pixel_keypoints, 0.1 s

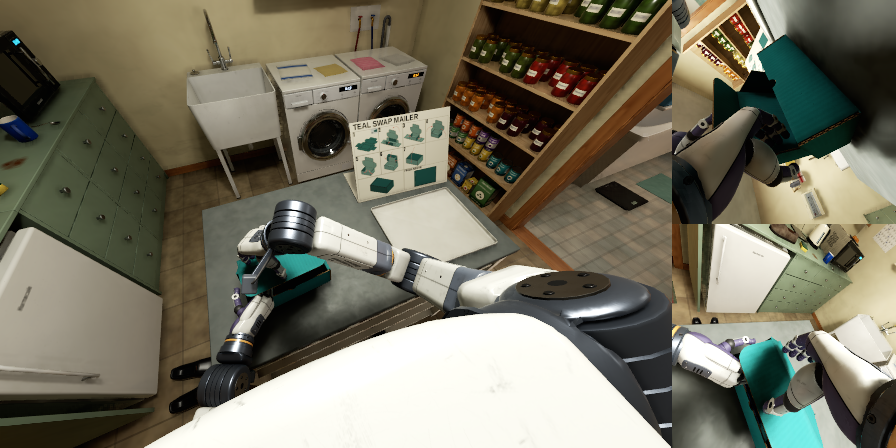R -168 101 532, 1 61 80, -91 -33 26, 83, tips 15 -2 125, 21 96 126, 4 96 125, -12 96 122, -28 96 106. L -232 164 595, -55 -56 62, -83 45 -34, 40, tips 15 -17 124, 21 -73 125, 4 -71 125, -12 -73 122, -28 -74 111. Base. Head -23 53. Camera 683, 0 -61 -80

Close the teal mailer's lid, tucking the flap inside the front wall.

R413520500448575498410549502t500499500i500500500m500500500r500500500l500500500 L431666465397621460431591479t499515500i500484500m500484501r500486501l501483498 B500500500 E499500
